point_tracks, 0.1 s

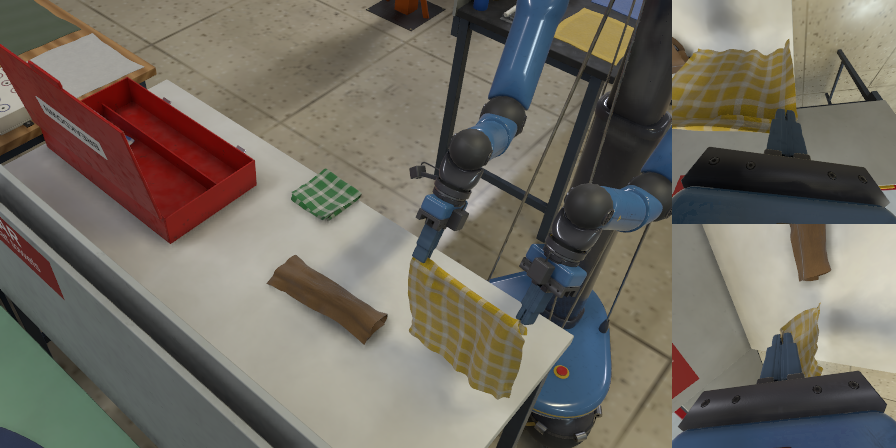R 166 57 1363, -34 86 38, 58 -12 80, 3. L 336 162 1248, -35 86 38, 54 52 -66, 2. Base. Camera 1305, 3 -69 -72
0: (446.5, 198.2, 1.318)
1: (418.5, 253.6, 1.354)
2: (424.2, 251.8, 1.372)
10: (558.1, 257.8, 1.202)
11: (530.6, 318.6, 1.240)
12: (521.8, 311.2, 1.255)
base: (0.000, 0.000, 0.000)

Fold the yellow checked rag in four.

0: (439.0, 207.5, 1.313)
1: (411.4, 262.6, 1.351)
2: (416.5, 260.8, 1.367)
10: (550.2, 268.2, 1.198)
11: (523.0, 328.7, 1.237)
12: (514.2, 321.3, 1.251)
